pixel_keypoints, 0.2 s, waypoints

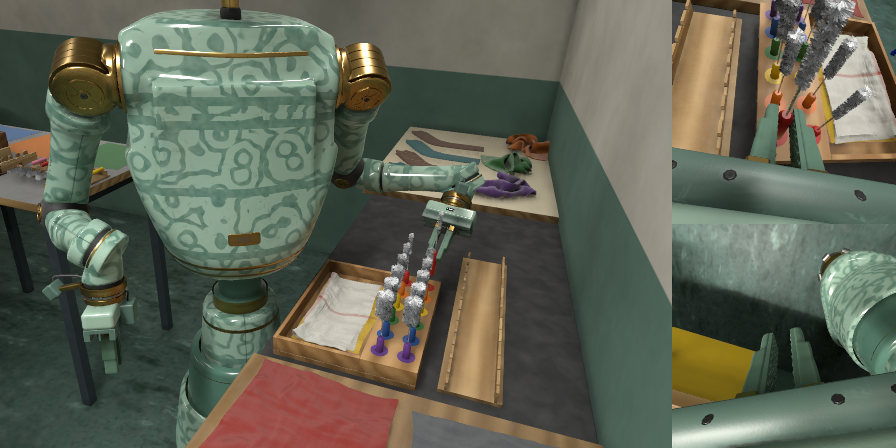R -380 236 857, -3 95 31, -19 -31 93, 15. L 216 68 1099, -42 83 -38, -88 -26 41, 13. Base. Camera 646, 5 -90 -43

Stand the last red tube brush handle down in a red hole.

R270609500 L613487502589550500600556502 B500500500
